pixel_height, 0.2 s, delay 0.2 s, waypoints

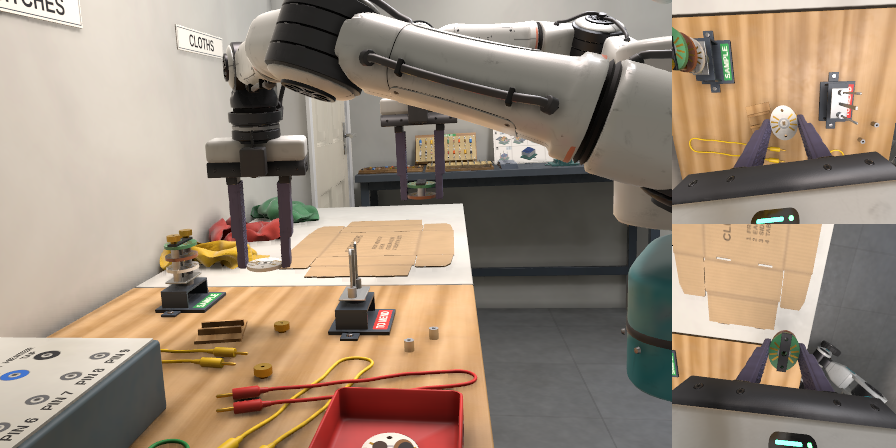R 143 142 1126, 0 100 0, 98 0 -18, 49. L -110 189 872, -2 100 9, 100 2 -5, 49. Base. Camera 294, -1 17 99, 100 6 0

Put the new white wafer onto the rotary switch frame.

R421191152500500500496 L322227142500511499496 B500500500
